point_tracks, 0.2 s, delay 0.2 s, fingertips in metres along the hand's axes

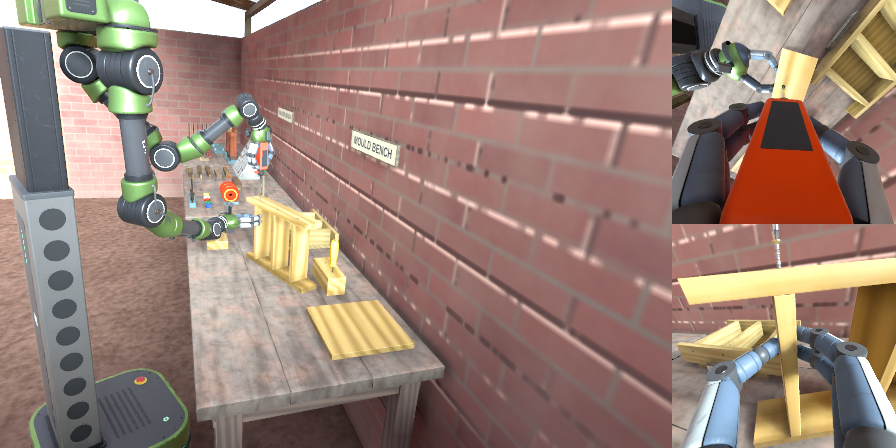R -326 -25 1737, 81 -12 57, 58 30 -76, 11, tips 0 -11 144, 12 17 147, -12 17 146. L -294 -234 1674, -7 94 32, 64 -21 74, 35, tips 0 26 144, 12 -27 146, -12 -26 146. Base. Camera 745, 8 -95 -31
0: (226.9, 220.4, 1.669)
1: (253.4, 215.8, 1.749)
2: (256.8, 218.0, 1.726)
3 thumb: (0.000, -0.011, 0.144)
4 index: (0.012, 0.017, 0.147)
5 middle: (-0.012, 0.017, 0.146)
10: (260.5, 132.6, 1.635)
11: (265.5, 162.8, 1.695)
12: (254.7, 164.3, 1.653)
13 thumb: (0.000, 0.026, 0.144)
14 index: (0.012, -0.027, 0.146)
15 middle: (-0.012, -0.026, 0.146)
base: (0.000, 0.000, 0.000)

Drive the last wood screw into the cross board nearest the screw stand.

0: (226.9, 221.1, 1.669)
1: (254.0, 217.2, 1.746)
2: (256.1, 218.6, 1.730)
3 thumb: (0.000, 0.014, 0.130)
4 index: (0.012, -0.012, 0.132)
5 middle: (-0.012, -0.011, 0.132)
10: (260.6, 135.2, 1.639)
11: (263.9, 165.5, 1.692)
12: (255.9, 166.5, 1.662)
13 thumb: (0.000, -0.006, 0.130)
14 index: (0.012, 0.000, 0.137)
15 middle: (-0.012, 0.000, 0.137)
